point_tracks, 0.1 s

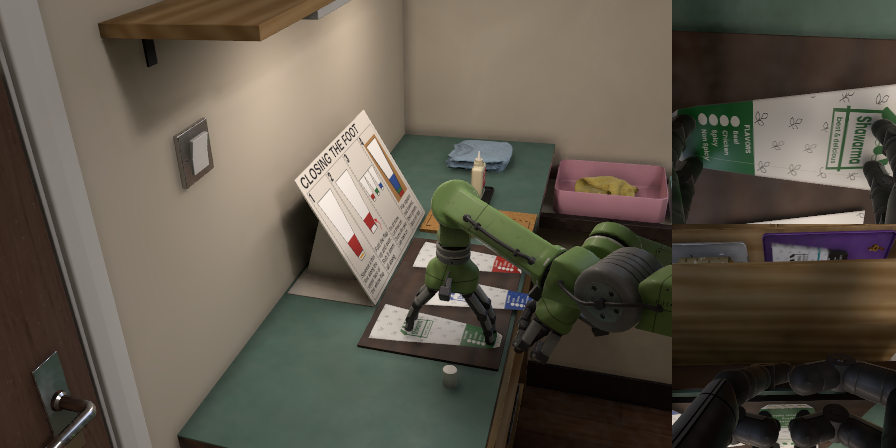R 334 223 1242, -41 71 57, -34 46 -82, 0, tips 0 0 147, 18 11 108, -18 11 108, -18 -11 109. L 212 189 1275, 5 88 47, -94 -12 32, 126, tips 18 74 146, 18 -75 146, -18 -74 146, -18 74 147. Base. Camera 1572, -6 -88 -46
0: (559.8, 303.5, 1.174)
1: (520.7, 343.0, 1.250)
2: (519.3, 349.7, 1.234)
3: (0.000, 0.000, 0.147)
4: (0.018, 0.011, 0.108)
5: (-0.018, 0.011, 0.108)
6: (-0.018, -0.011, 0.109)
10: (451.6, 269.9, 1.219)
11: (411.0, 318.6, 1.298)
12: (489.4, 331.7, 1.252)
13: (0.018, 0.074, 0.146)
14: (0.018, -0.075, 0.146)
15: (-0.018, -0.074, 0.146)
16: (-0.018, 0.074, 0.147)
base: (0.000, 0.000, 0.000)

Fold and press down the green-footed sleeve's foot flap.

0: (560.0, 303.2, 1.174)
1: (520.8, 342.8, 1.250)
2: (519.4, 349.4, 1.234)
3: (0.000, 0.000, 0.146)
6: (-0.018, -0.011, 0.108)
10: (457.0, 272.4, 1.218)
11: (416.0, 320.9, 1.297)
12: (494.5, 334.3, 1.250)
14: (0.018, -0.074, 0.146)
